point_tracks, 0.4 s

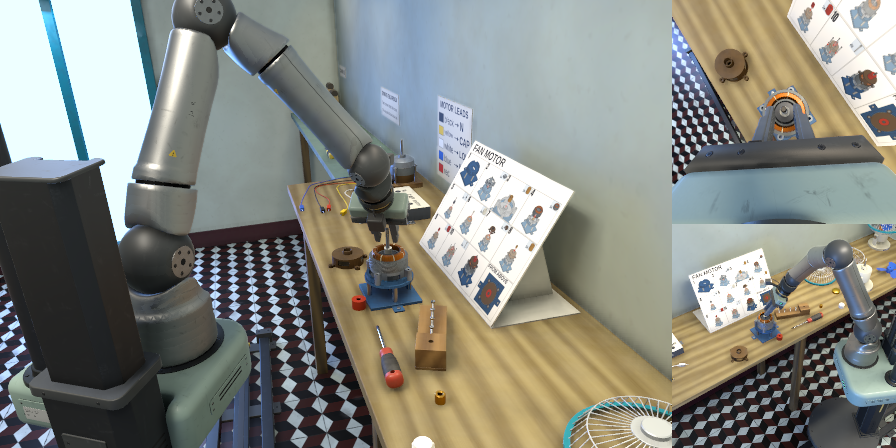R 106 24 1154, 22 58 79, 95 5 -30, 26. Base. Camera 610, -7 -92 -38
0: (376.5, 199.6, 1.060)
1: (374.8, 233.9, 1.161)
2: (396.3, 235.1, 1.147)
base: (0.000, 0.000, 0.000)

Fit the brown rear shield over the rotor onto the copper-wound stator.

0: (375.6, 177.6, 1.043)
1: (373.9, 214.3, 1.144)
2: (395.7, 215.3, 1.130)
